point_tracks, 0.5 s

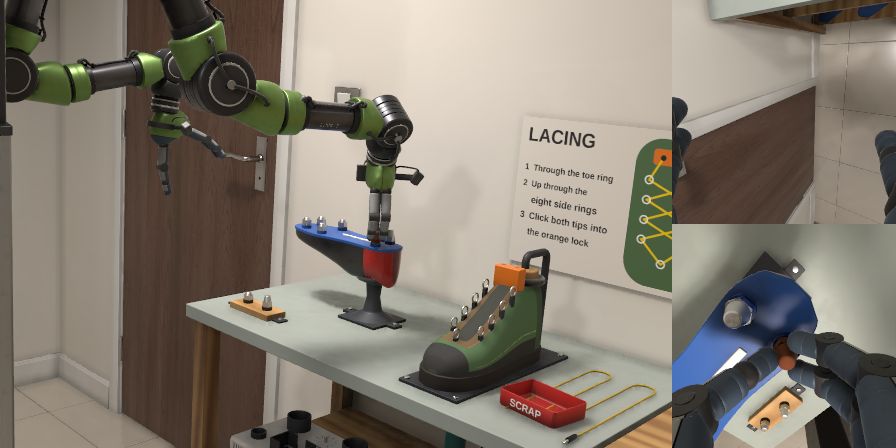R 79 17 1615, -6 98 18, 6 19 -98, 5, tips 0 -12 145, 12 11 146, -12 9 146. L -321 -121 1829, 37 80 47, -71 57 -40, 126, tips 0 75 145, 12 -74 147, -12 -74 147. Base. Camera 1287, 6 -98 -19
0: (379.2, 171.2, 1.593)
1: (374.3, 230.1, 1.628)
2: (375.7, 232.6, 1.603)
3: (0.000, -0.012, 0.145)
4: (0.012, 0.011, 0.146)
5: (-0.012, 0.009, 0.146)
10: (166.6, 123.3, 1.772)
11: (165.9, 187.1, 1.800)
12: (217.1, 151.4, 1.858)
13: (0.000, 0.075, 0.145)
14: (0.012, -0.074, 0.147)
15: (-0.012, -0.074, 0.147)
base: (0.000, 0.000, 0.000)

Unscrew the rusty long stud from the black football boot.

0: (377.6, 171.5, 1.590)
1: (369.3, 231.2, 1.616)
2: (379.1, 232.2, 1.611)
3: (0.000, -0.003, 0.141)
4: (0.012, 0.006, 0.144)
5: (-0.012, 0.005, 0.144)
10: (166.6, 123.2, 1.772)
11: (165.9, 187.1, 1.799)
12: (217.1, 151.4, 1.858)
